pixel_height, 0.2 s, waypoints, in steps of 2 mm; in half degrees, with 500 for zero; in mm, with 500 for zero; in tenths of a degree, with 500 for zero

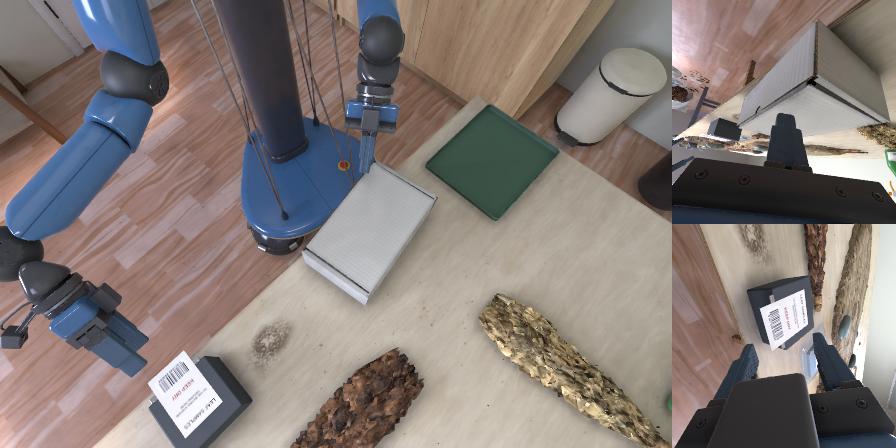R -332 581 22, 52 67 -53, 46 -74 -48, 68. L 47 594 375, -10 75 -66, 99 -1 -17, 0. Base. Camera 1440, -2 92 39, 100 2 0

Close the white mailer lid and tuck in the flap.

R135351430500500500500 L347164418499487500501 B500500500
